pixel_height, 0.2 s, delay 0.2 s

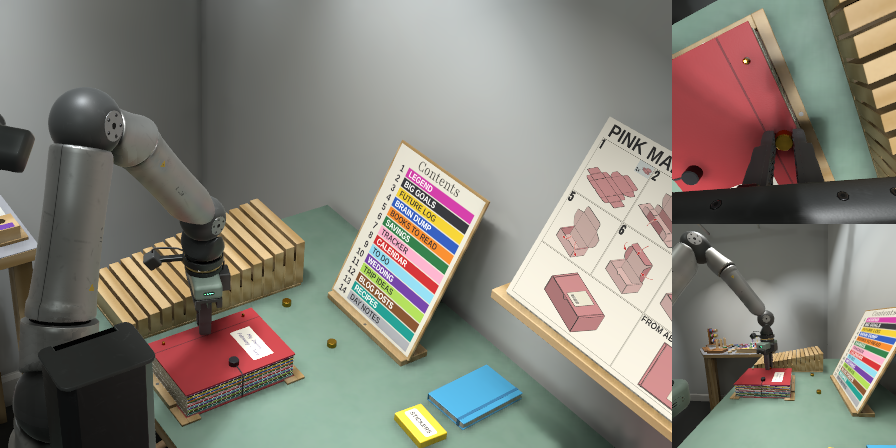R -161 1211 1520, 0 100 0, -27 0 96, 17. Camera 1282, 3 54 84, 100 -6 0

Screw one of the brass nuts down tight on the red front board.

R203322071500609500494
